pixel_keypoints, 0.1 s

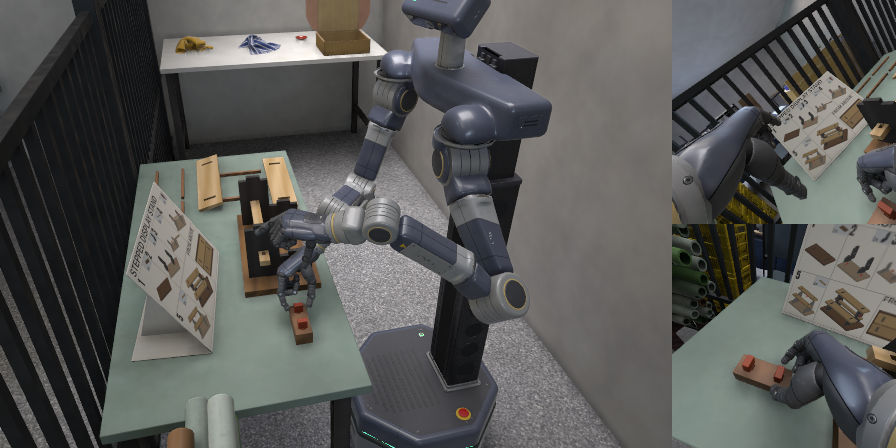R -92 191 1282, 11 99 10, -97 13 -19, 23, tips 15 21 124, 15 73 126, 6 43 75, -10 40 66, -21 39 60. L -112 49 1104, -52 62 59, 81 58 11, 72, tips 15 12 123, 15 -106 124, 6 -44 74, -9 -40 66, -21 -39 59. Base. Camera 916, 0 -84 -55

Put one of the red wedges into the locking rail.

R455544500468616499454618501t500509500i500490500m500500500r500500499l500500501 L474479500460549499430517501t500488502i500518502m500500500r500500501l500500500 B500500500
